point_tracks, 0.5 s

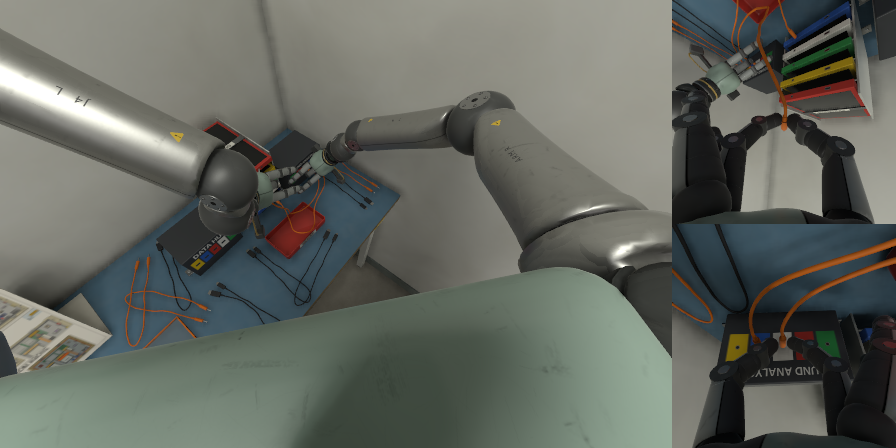R -89 -199 883, -48 8 88, -58 72 -38, 9, tips 0 -16 145, 23 96 135, 0 11 147, -23 95 135. L -183 -98 580, -9 -33 94, -99 12 -5, 3, tips 0 12 144, 23 -87 141, 0 -9 146, -23 -84 143. Base. Camera 756, 0 -48 -88
0: (325.1, 158.7, 0.778)
1: (313.1, 166.4, 0.889)
2: (308.2, 171.4, 0.878)
3: (0.000, -0.016, 0.145)
4: (0.023, 0.096, 0.135)
5: (0.000, 0.011, 0.147)
6: (-0.023, 0.095, 0.135)
10: (246.4, 192.9, 0.468)
11: (254.4, 182.8, 0.580)
12: (264.0, 181.8, 0.581)
13: (0.000, 0.012, 0.144)
14: (0.023, -0.087, 0.141)
15: (0.000, -0.009, 0.146)
16: (-0.023, -0.084, 0.143)
base: (0.000, 0.000, 0.000)

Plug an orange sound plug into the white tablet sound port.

0: (332.4, 162.0, 0.773)
1: (318.9, 170.5, 0.883)
2: (315.5, 174.0, 0.875)
3: (0.000, -0.009, 0.145)
4: (0.023, 0.103, 0.129)
5: (0.000, 0.004, 0.146)
6: (-0.023, 0.103, 0.129)
10: (246.8, 192.9, 0.467)
11: (255.2, 182.8, 0.579)
12: (263.6, 181.8, 0.581)
13: (0.000, -0.002, 0.138)
15: (0.000, 0.013, 0.135)
16: (-0.023, -0.089, 0.140)
